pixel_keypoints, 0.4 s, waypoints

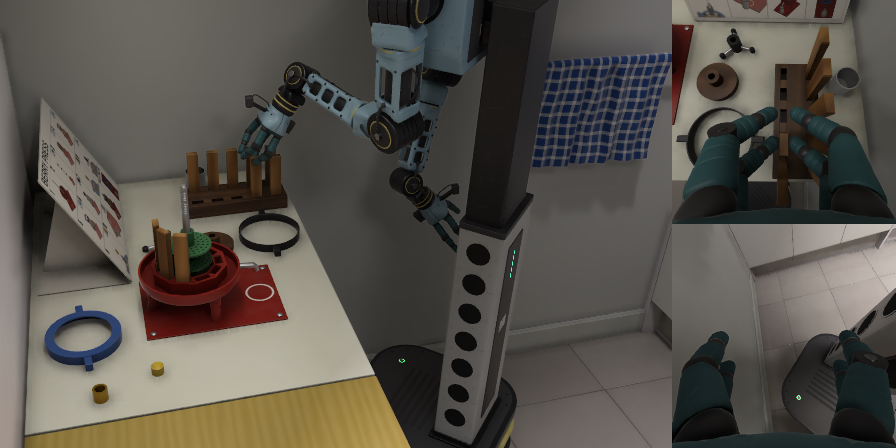R 323 14 2217, 65 55 52, 9 63 -77, 112, tips 19 -66 131, 19 66 131, -19 66 131, -19 -66 131. L -204 -165 1967, -58 77 28, -28 -51 81, 12, tips 19 14 131, 19 -14 131, -19 -12 131, -19 12 130. Base. Camera 1857, 3 -85 -52

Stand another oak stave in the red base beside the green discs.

R592469500613483500623530500r500500500 L442329497413387496415394499t500499500i500502500m500517492r500483492 B500500500
